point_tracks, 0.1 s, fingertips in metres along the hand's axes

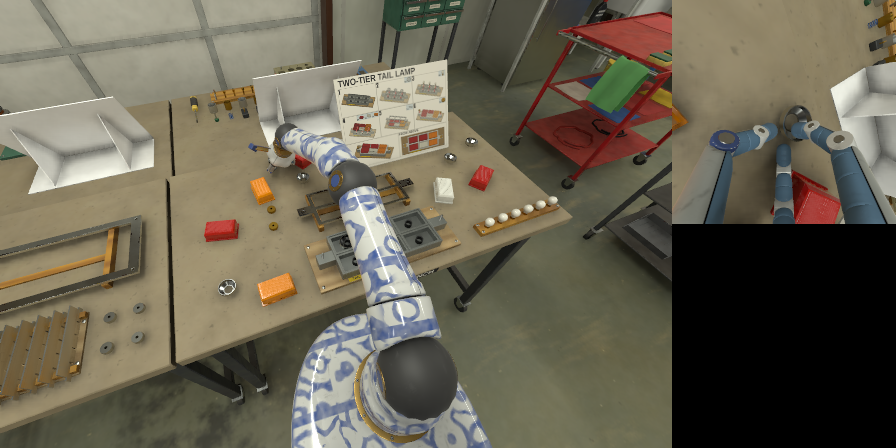R -212 -222 1027, -32 8 95, 54 -81 25, 20, tips 0 -17 146, 16 9 147, -16 9 147. Base. Camera 1548, 0 -61 -79
0: (280.9, 151.1, 0.914)
1: (273.1, 165.8, 1.023)
2: (279.6, 157.4, 1.032)
3 thumb: (0.000, -0.017, 0.146)
4 index: (0.016, 0.009, 0.147)
5 middle: (-0.016, 0.009, 0.147)
base: (0.000, 0.000, 0.000)

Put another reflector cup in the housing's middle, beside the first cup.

0: (281.2, 151.4, 0.915)
1: (273.6, 165.7, 1.025)
2: (279.7, 157.9, 1.033)
3 thumb: (0.000, -0.015, 0.146)
4 index: (0.013, 0.007, 0.146)
5 middle: (-0.014, 0.008, 0.147)
